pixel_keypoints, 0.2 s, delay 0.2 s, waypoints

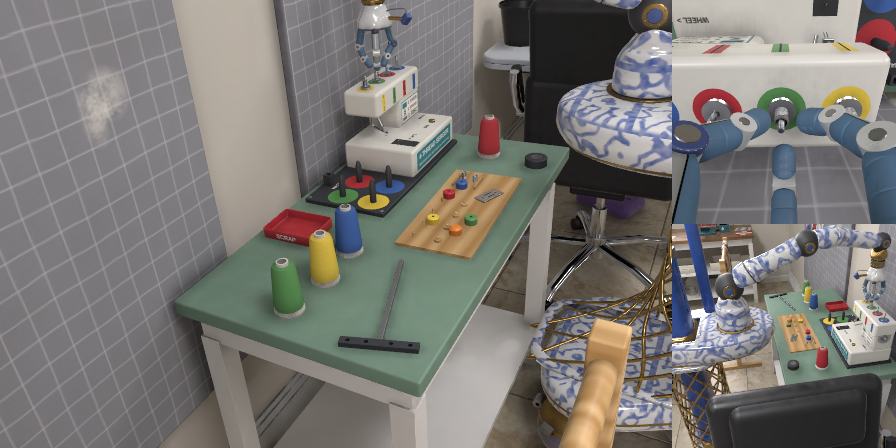R 105 -414 1625, 9 86 50, -88 30 -37, 23, tips 0 -19 147, 17 9 146, -17 10 147. Base. Camera 1470, -10 -86 -50

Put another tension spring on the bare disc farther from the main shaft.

R562186466573257467554263469t500500500i500500500m500500500 B500500500
